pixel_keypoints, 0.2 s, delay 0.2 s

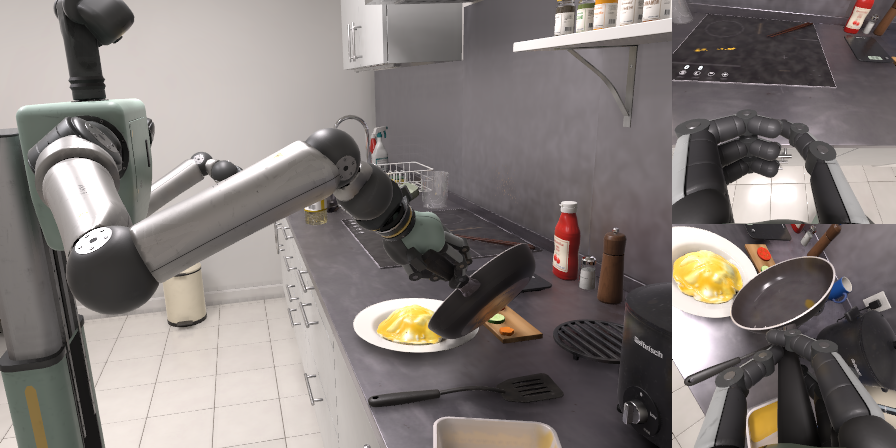R 180 75 860, 61 51 61, 79 -48 -39, 12, tips 0 -10 144, 23 -9 140, 0 20 146, -23 0 144. L -140 -50 1694, 86 45 22, 13 23 -96, 0, tips 0 0 145, 23 -11 109, 0 -11 108, -23 -11 109. Base. Camera 531, -5 -97 -25

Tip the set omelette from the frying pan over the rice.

R591521462618575474630568479t500517492i500500500m500479491r500482487 L421448500t500500500i500500501m500500500r500500501 B500500500
